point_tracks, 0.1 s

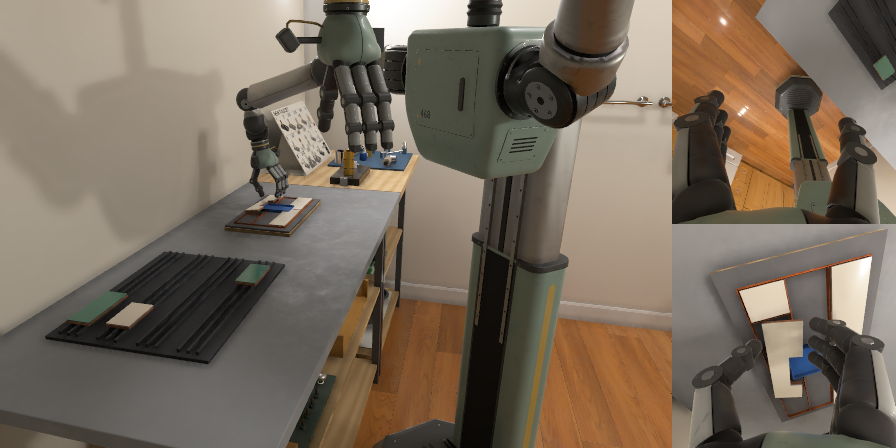R -222 -109 1680, 17 94 29, 91 -3 -42, 54, tips 0 -35 144, 23 36 146, 0 36 147, -23 36 146. L 13 -131 687, 0 94 34, -42 -31 85, 126, tips 0 76 145, 23 -74 147, 0 -74 147, -23 -74 147. Base. Camera 537, 0 -94 -35
0: (261.8, 155.9, 1.646)
1: (260.2, 191.4, 1.696)
2: (278.6, 190.0, 1.664)
3: (0.000, -0.035, 0.144)
4: (0.023, 0.036, 0.146)
5: (0.000, 0.036, 0.147)
6: (-0.023, 0.036, 0.146)
10: (345.3, 35.6, 0.645)
11: (323.7, 121.0, 0.749)
12: (369.8, 137.1, 0.624)
13: (0.000, 0.076, 0.145)
14: (0.023, -0.074, 0.147)
15: (0.000, -0.074, 0.147)
16: (-0.023, -0.074, 0.147)
base: (0.000, 0.000, 0.000)

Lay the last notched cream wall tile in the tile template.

0: (260.2, 156.2, 1.648)
1: (259.8, 191.8, 1.697)
2: (278.2, 189.7, 1.664)
3: (0.000, -0.037, 0.145)
4: (0.023, 0.035, 0.146)
5: (0.000, 0.034, 0.147)
6: (-0.023, 0.035, 0.146)
10: (345.9, 35.4, 0.645)
11: (324.1, 120.8, 0.749)
12: (370.3, 136.9, 0.624)
